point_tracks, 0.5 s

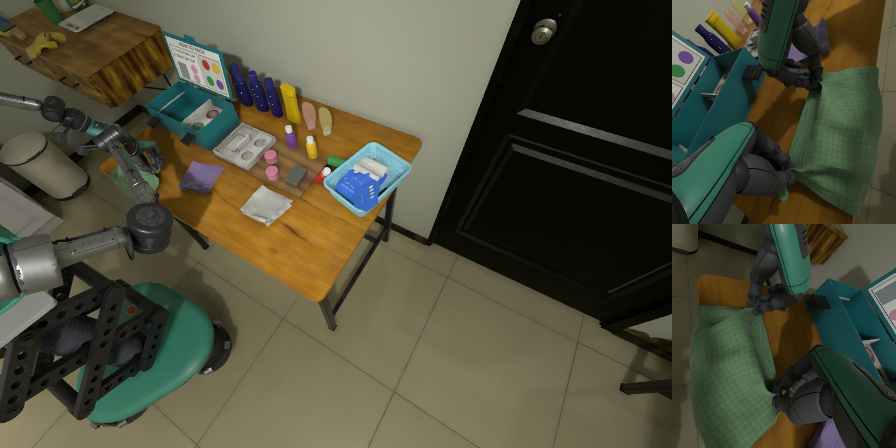R -636 -188 1066, 10 62 78, -22 -75 63, 0, tips 15 39 125, 22 51 126, 3 47 125, -13 47 122, -28 49 109. L -764 -250 1113, -7 54 84, -96 19 -21, 0, tips 14 -39 126, 21 -53 126, 2 -50 126, -13 -47 122, -28 -49 109. Base. Camera 1528, -7 -51 -86
0: (128.8, 139.3, 0.973)
1: (149.8, 170.2, 1.059)
2: (150.7, 166.5, 1.072)
3: (0.015, 0.039, 0.125)
4: (0.022, 0.051, 0.126)
5: (0.003, 0.047, 0.125)
6: (-0.013, 0.047, 0.122)
7: (-0.028, 0.049, 0.109)
10: (104.3, 126.7, 1.012)
11: (119.5, 153.9, 1.111)
12: (125.7, 153.1, 1.115)
13: (0.014, -0.039, 0.126)
14: (0.021, -0.053, 0.126)
15: (0.002, -0.050, 0.126)
16: (-0.013, -0.047, 0.122)
17: (-0.028, -0.049, 0.109)
base: (0.000, 0.000, 0.000)

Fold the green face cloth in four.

0: (131.6, 139.6, 0.971)
1: (153.3, 167.6, 1.068)
2: (154.0, 163.4, 1.078)
3: (0.020, 0.075, 0.105)
4: (0.019, 0.030, 0.115)
5: (0.005, 0.037, 0.119)
10: (103.3, 124.8, 1.017)
11: (123.3, 151.5, 1.119)
12: (129.0, 150.0, 1.121)
13: (0.020, -0.079, 0.105)
14: (0.019, -0.029, 0.115)
15: (0.005, -0.039, 0.120)
17: (-0.028, -0.050, 0.109)
